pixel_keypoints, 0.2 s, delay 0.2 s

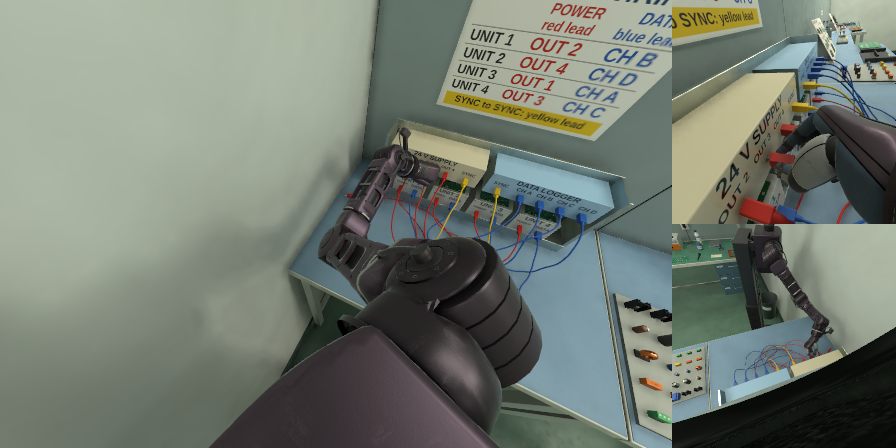R 284 -166 717, 34 -16 93, 89 38 -26, 0, tips 7 34 102, 13 52 106, 5 38 53, -9 36 47, -18 35 43. Base. Head -45 55. Camera 1526, 0 -57 -82

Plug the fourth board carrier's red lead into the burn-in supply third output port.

R590411510586414509592417509t509529484i508463478m500500501r500500500l500500501 B500500500 E500500
